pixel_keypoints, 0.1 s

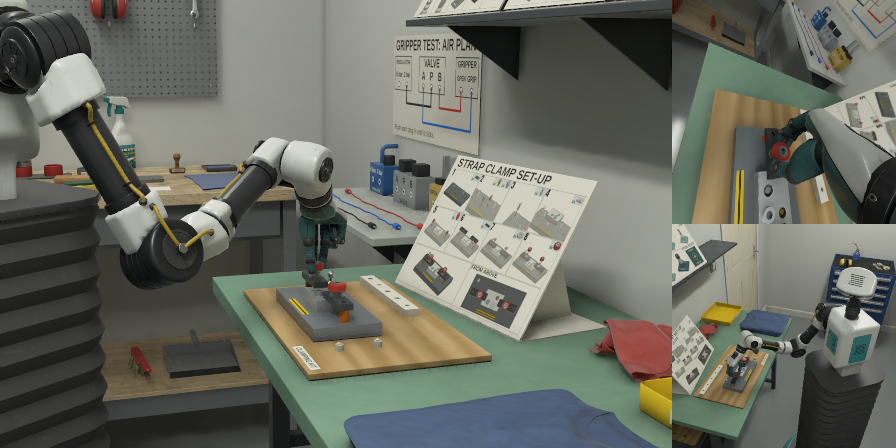R -39 73 1633, -1 98 19, 23 -18 96, 25, tips 16 26 124, 24 66 126, 7 66 126, -10 40 59, -21 40 54. Base. Camera 481, 0 -98 -19

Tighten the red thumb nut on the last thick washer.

R478461500473559506483555494t501512497i499493498m500494498r500501498l500501499 B500500500
